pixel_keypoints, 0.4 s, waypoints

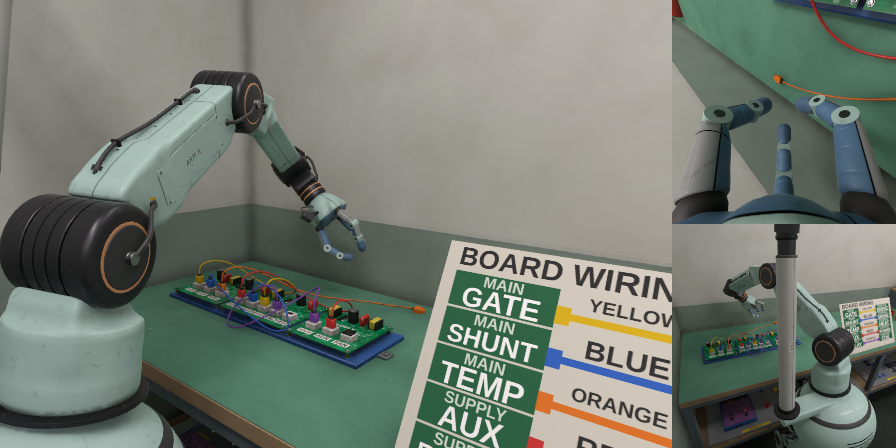R 47 56 1107, 62 77 -16, -34 45 83, 33, tips 0 -24 146, 21 12 147, -21 12 147. Base. Camera 401, 1 -98 -19

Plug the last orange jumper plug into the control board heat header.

R514506515553549504540573494t500500501i500501500m499501500 B500500500
